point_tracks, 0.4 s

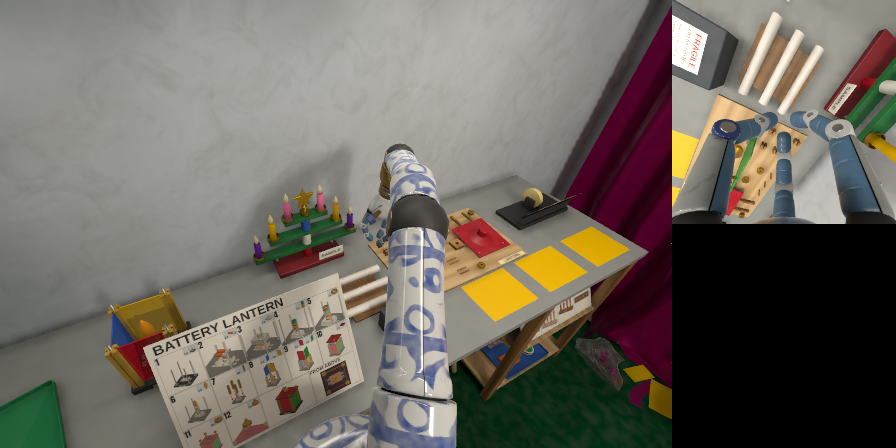R 119 38 958, -14 78 61, -45 -60 66, 19, tips 0 -17 147, 15 8 146, -15 9 147. Base. Camera 858, 0 -76 -65
0: (385.7, 202.2, 0.885)
1: (379.7, 240.5, 0.945)
2: (372.5, 232.1, 0.971)
3: (0.000, -0.017, 0.147)
4: (0.015, 0.008, 0.146)
5: (-0.015, 0.009, 0.147)
base: (0.000, 0.000, 0.000)

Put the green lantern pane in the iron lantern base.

0: (385.6, 202.3, 0.885)
1: (379.6, 240.5, 0.946)
2: (372.4, 232.1, 0.971)
base: (-0.002, -0.033, 0.000)
